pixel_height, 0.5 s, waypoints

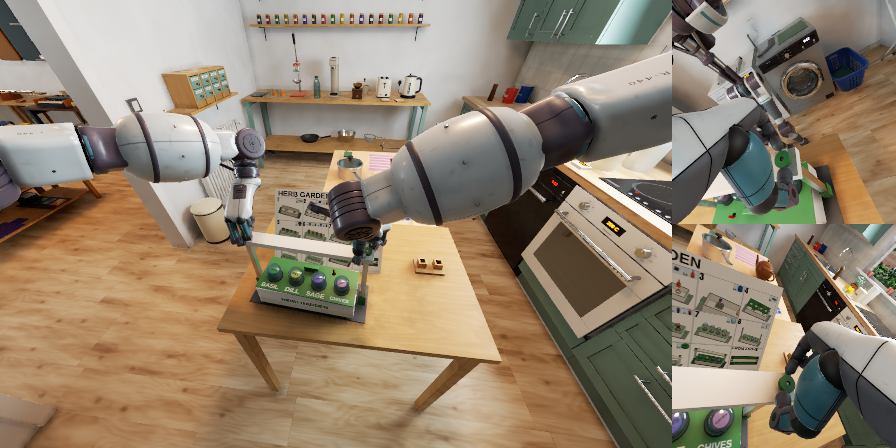R 88 458 410, 0 100 0, 64 0 77, 17, tips 25 32 133, 25 84 135, 9 54 84. L -261 457 479, -1 100 0, -6 0 100, 17, tips 25 -32 133, 25 -84 135, 9 -54 91. Base. Camera 713, 0 65 76, 100 0 0

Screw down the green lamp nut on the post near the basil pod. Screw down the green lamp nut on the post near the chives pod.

R367251256500379501499t499501500i500499500m500500508 L246234256500379499499t500499500i500500500m500500502 B501500500
